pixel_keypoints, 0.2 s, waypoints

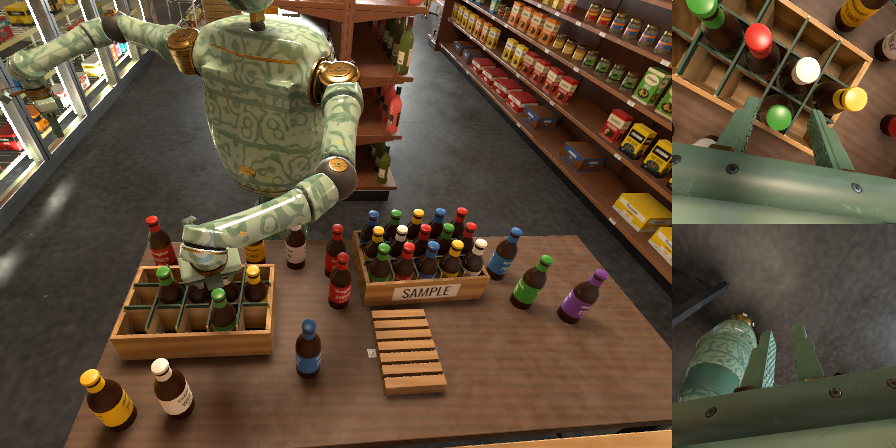R -922 -306 1216, -5 74 67, -70 -50 50, 20. L -270 123 817, -21 42 88, 92 -21 33, 52. Base. Camera 898, 6 -75 -66

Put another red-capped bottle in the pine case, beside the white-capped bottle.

R206309500 L374554500395575500362587500 B495505507
